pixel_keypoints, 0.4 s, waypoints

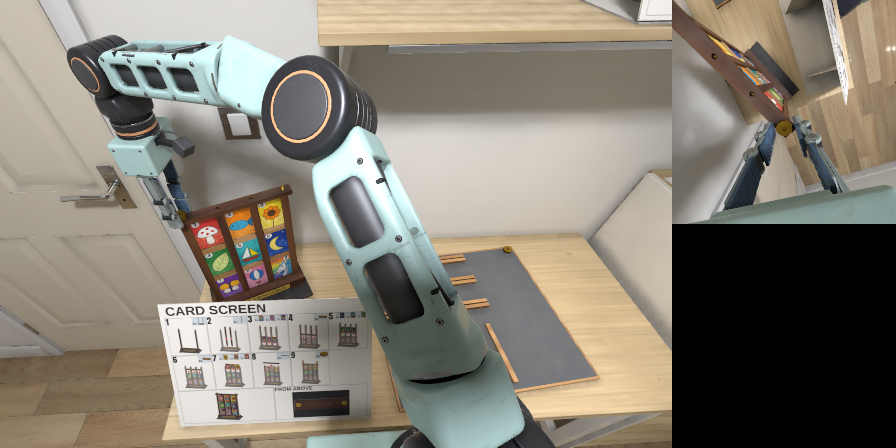R -318 -26 656, 0 69 72, -4 72 -69, 34. Base. Camera 830, 0 -69 -72

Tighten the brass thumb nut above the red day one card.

R319407503335472491350489512 B500500500
